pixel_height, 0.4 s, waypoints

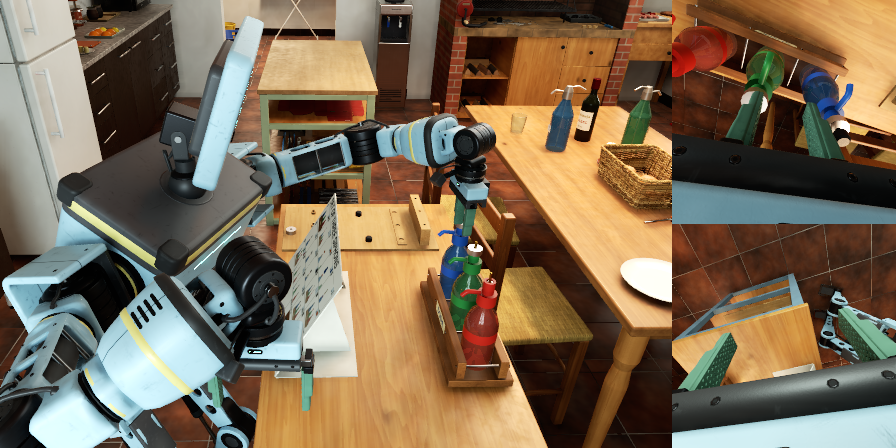R -91 582 521, 0 100 -1, -100 0 3, 110. L 309 638 1098, 1 100 0, -16 1 99, 44. Base. Camera 941, 1 50 86, 100 -2 0

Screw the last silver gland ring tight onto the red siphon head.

R261397359500500500500 L433215277500441501500 B500500500
